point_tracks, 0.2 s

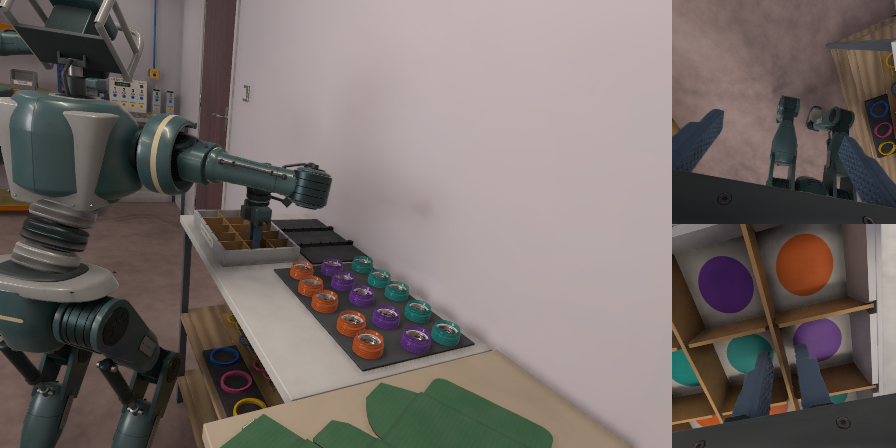R -241 56 1265, -15 94 30, 48 33 -81, 22. L -758 -318 1297, -15 94 30, 98 17 -6, 110. Base. Camera 499, 15 -94 -30
0: (257.1, 202.9, 1.229)
1: (251.0, 239.2, 1.282)
2: (255.6, 244.5, 1.248)
10: (83.5, 76.4, 1.261)
11: (105.0, 121.2, 1.293)
12: (64.1, 114.4, 1.300)
base: (0.000, 0.000, 0.000)

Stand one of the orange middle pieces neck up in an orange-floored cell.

0: (257.0, 202.7, 1.229)
1: (250.8, 238.9, 1.283)
2: (255.7, 244.4, 1.247)
10: (83.4, 76.3, 1.261)
11: (104.9, 121.2, 1.293)
12: (64.0, 114.4, 1.300)
